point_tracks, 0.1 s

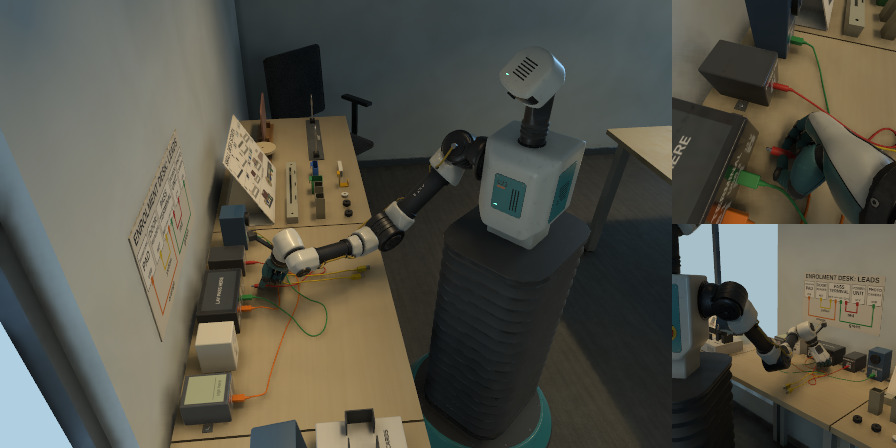R -231 197 1512, -43 88 20, -1 -22 97, 1, tips 18 34 106, 19 57 108, 6 45 64, -10 42 57, -22 41 52. Base. Camera 1048, -1 -82 -58
0: (275.4, 253.4, 1.488)
1: (259.0, 288.7, 1.502)
2: (260.0, 286.3, 1.523)
3: (0.018, 0.034, 0.106)
4: (0.019, 0.057, 0.108)
5: (0.006, 0.045, 0.064)
6: (-0.010, 0.042, 0.057)
7: (-0.022, 0.041, 0.052)
base: (0.000, 0.000, 0.000)

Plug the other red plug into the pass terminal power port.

0: (272.7, 253.6, 1.488)
1: (256.4, 288.9, 1.502)
2: (257.3, 286.5, 1.522)
3: (0.019, 0.039, 0.104)
4: (0.020, 0.052, 0.106)
5: (0.006, 0.045, 0.063)
6: (-0.010, 0.043, 0.057)
7: (-0.021, 0.042, 0.052)
